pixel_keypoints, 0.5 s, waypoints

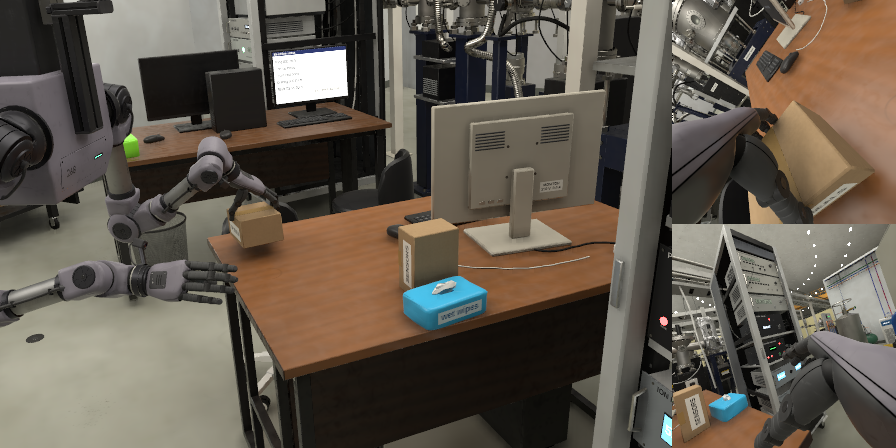R -230 108 1256, 87 18 45, 48 -22 -85, 96, tips 15 -12 123, 26 105 124, 5 106 125, -16 106 122, -40 102 103. L -238 -26 1786, -7 85 53, -93 14 -35, 96, tips 16 10 121, 27 -118 114, 5 -117 119, -17 -116 117, -42 -111 97. Base. Camera 1460, -5 -93 -36

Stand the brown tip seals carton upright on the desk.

R325565500376585500395573500 L415450508395508509434500509t499476503i502503502m500512503r500509503l500500500 B500501500
